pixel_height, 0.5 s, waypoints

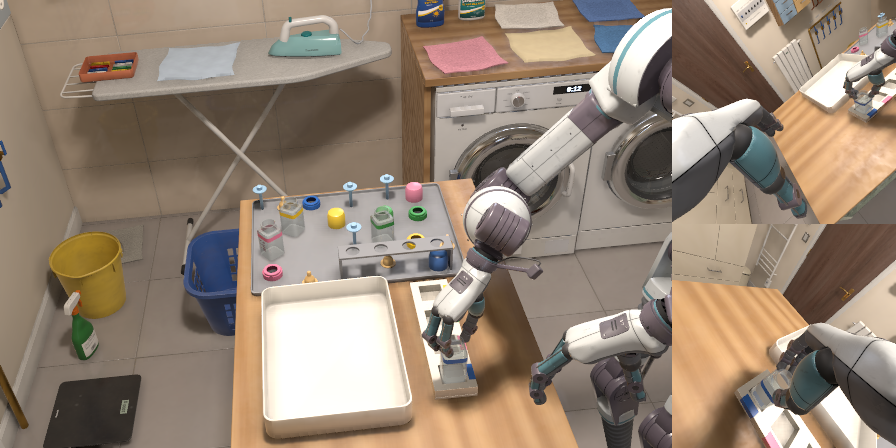R 171 1142 1101, -3 100 1, -84 -2 -54, 32, tips 21 32 153, 34 84 155, 8 84 155. L 324 916 771, 0 100 -1, 99 0 -13, 119, tips 21 14 152, 30 -130 154, 6 -130 154. Base. Camera 1268, -4 60 80, 100 6 0

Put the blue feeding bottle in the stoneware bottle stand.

R454345110500500500485t503514497i498492498m500494498 L587388352 B500500500
